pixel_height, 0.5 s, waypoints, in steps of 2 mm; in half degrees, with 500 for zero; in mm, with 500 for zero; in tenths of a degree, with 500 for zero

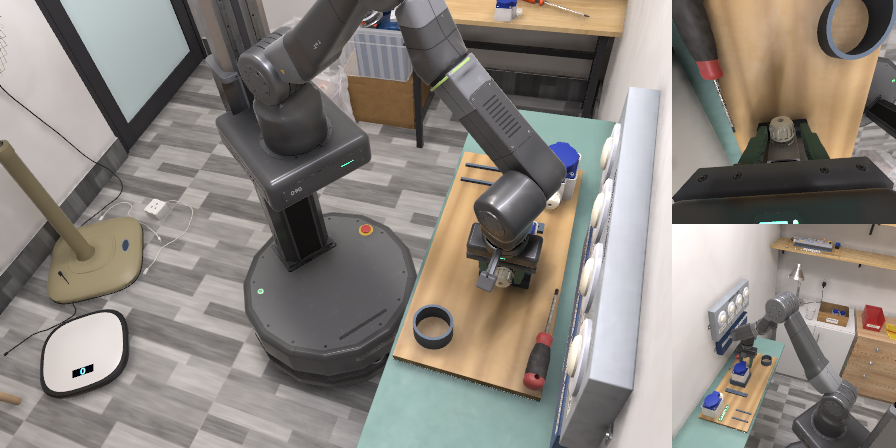R 165 872 574, 6 98 16, -92 0 38, 47. Base. Camera 1750, -11 77 63, 99 15 0

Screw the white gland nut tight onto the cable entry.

R497273436500500500500 B500500500
